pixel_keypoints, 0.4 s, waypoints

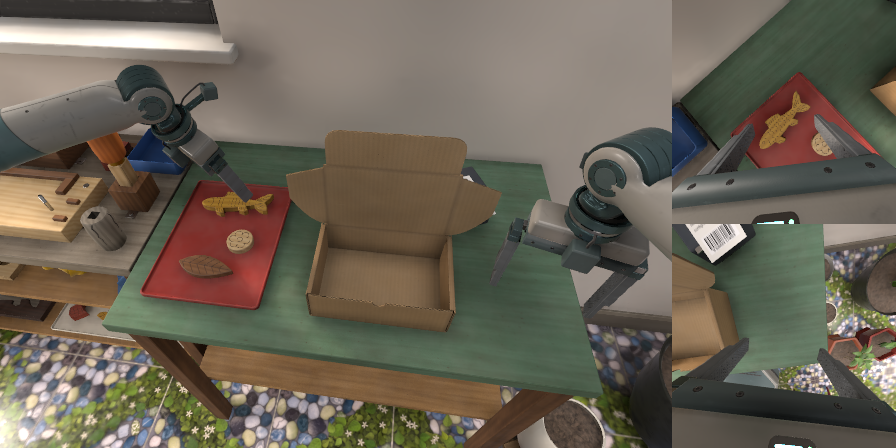R 322 106 609, 3 64 77, 91 30 -29, 128. L -230 -90 829, 25 42 87, 73 50 -46, 111. Camera 665, -3 -64 -77

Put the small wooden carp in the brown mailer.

R736531499655575500755625500 L361385511412454511375413510
